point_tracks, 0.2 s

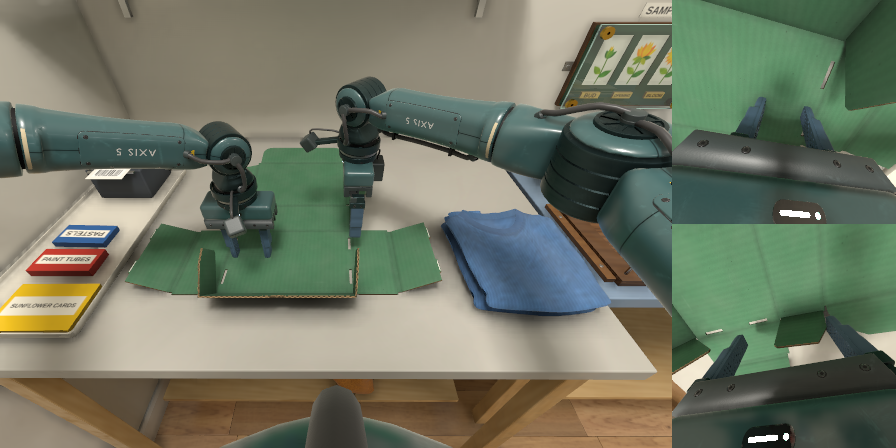R 35 -28 599, -2 73 68, 0 -68 73, 110. L -158 48 574, 0 74 67, -100 0 0, 50. Base. Head 0 42. Camera 434, 0 -74 -67
0: (356.9, 154.1, 0.517)
1: (354.4, 232.0, 0.552)
2: (351.7, 188.4, 0.646)
10: (236.6, 197.4, 0.493)
11: (231.8, 248.7, 0.574)
12: (269.0, 248.8, 0.574)
base: (0.000, 0.000, 0.000)
head: (0.001, 0.734)

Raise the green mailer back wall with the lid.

0: (356.6, 149.7, 0.500)
1: (354.2, 231.5, 0.527)
2: (351.4, 188.9, 0.627)
10: (238.9, 206.5, 0.506)
11: (233.8, 255.7, 0.586)
12: (270.3, 256.1, 0.586)
